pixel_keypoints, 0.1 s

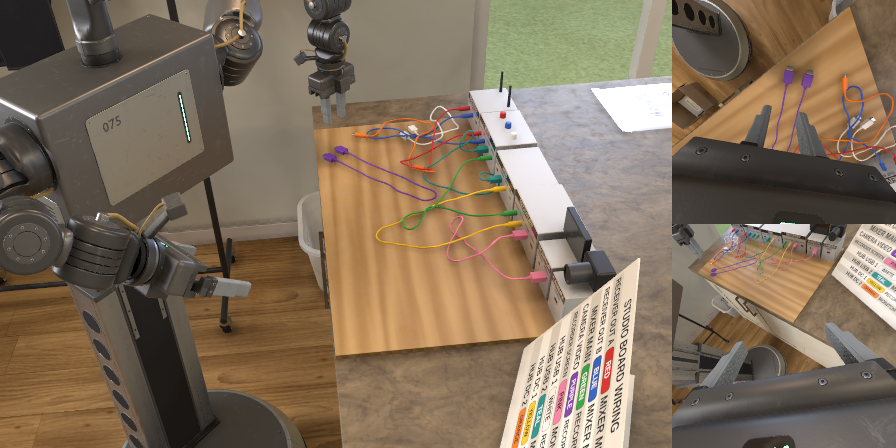R -173 65 1021, 55 15 82, 73 39 -56, 110. L -4 -263 1756, 6 79 62, 70 -47 53, 36. Base. Camera 1028, -6 -79 -62

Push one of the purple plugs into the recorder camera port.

R315553501351539500409597501 L495290514506349514490363514 B500500500
